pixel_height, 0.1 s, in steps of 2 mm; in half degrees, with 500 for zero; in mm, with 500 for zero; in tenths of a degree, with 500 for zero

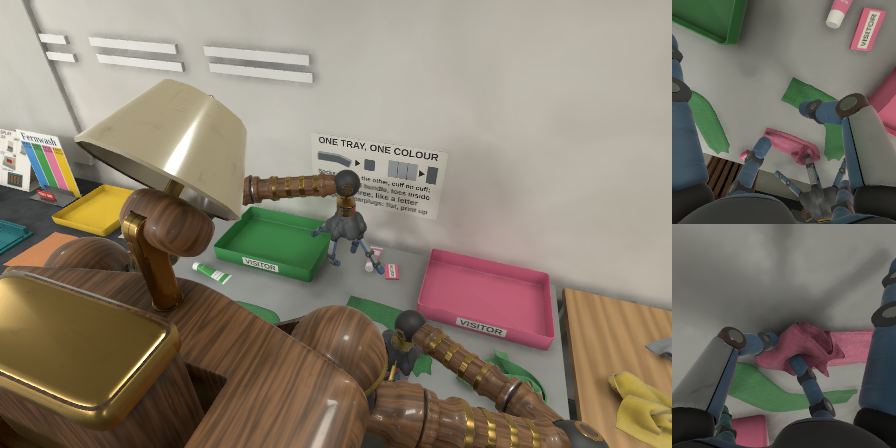R 158 1083 713, -10 97 22, -43 -24 87, 29, tips 0 -24 179, 146 0 158, 0 24 179, -146 0 157. L 28 879 1006, 0 100 0, 65 0 76, 62, tips 0 41 179, 146 0 158, 0 -41 179, -145 0 158. Base. Camera 1908, 0 60 80, 100 1 0

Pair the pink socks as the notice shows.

R387366412500500500491t500504500i501500500m500494499r500500500 L345254514500500500501t500500500i500500500m500500500r499500499 B500500500
